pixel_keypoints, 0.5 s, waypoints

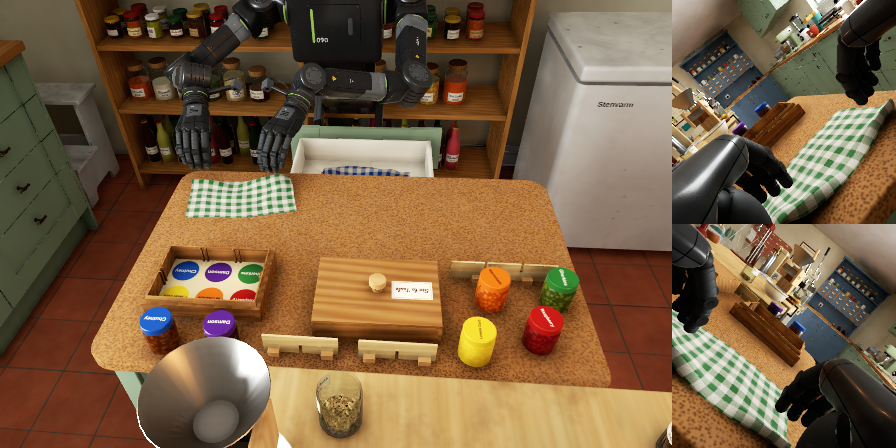R -310 -149 1226, 8 96 28, 8 28 -96, 39, tips 15 20 124, 21 74 125, 4 74 125, -13 76 122, -28 77 109. L -152 -142 1212, -15 94 32, 41 -24 88, 40, tips 15 -19 124, 21 -74 125, 4 -75 125, -12 -75 122, -28 -77 109. Base. Camera 1590, -3 -75 -66

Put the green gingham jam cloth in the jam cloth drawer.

R362338481371410486367418493t500500500i500499500m500500500r500500500l500500500 L442339495443413497429418491t500500500i500500500m500501500r500500500l500500500 B500500500
